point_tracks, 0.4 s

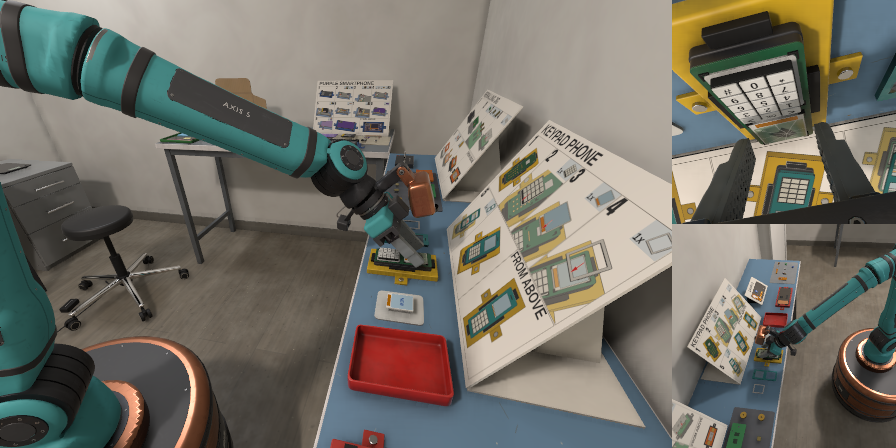R 159 54 601, 69 69 21, 22 -48 85, 48. Camera 380, -2 -88 -48
0: (374.9, 207.7, 0.576)
1: (415.3, 260.3, 0.572)
2: (415.2, 241.4, 0.630)

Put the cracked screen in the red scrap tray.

0: (374.5, 208.4, 0.577)
1: (415.2, 259.9, 0.575)
2: (415.1, 242.4, 0.629)
